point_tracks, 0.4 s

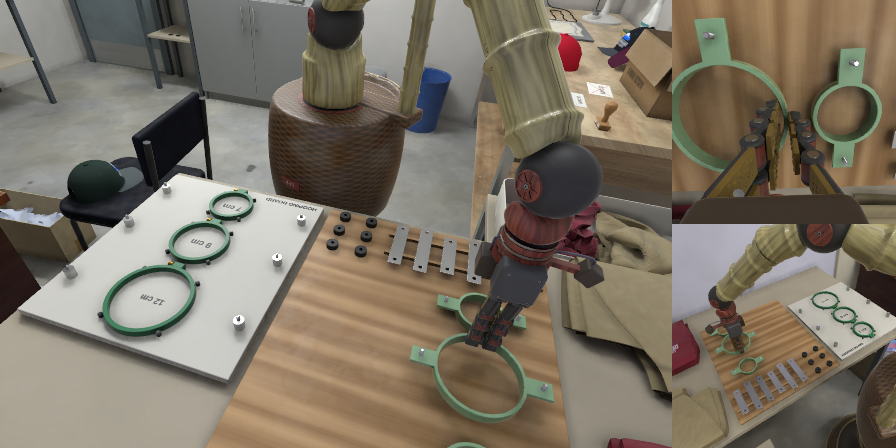R 225 167 595, -5 77 64, 30 -60 75, 9. Base. Camera 559, 4 -77 -64
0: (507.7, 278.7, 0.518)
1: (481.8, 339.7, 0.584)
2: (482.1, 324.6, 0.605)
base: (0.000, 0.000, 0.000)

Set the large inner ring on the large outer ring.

0: (429.4, 243.0, 0.515)
1: (412.7, 306.1, 0.584)
2: (414.6, 296.3, 0.599)
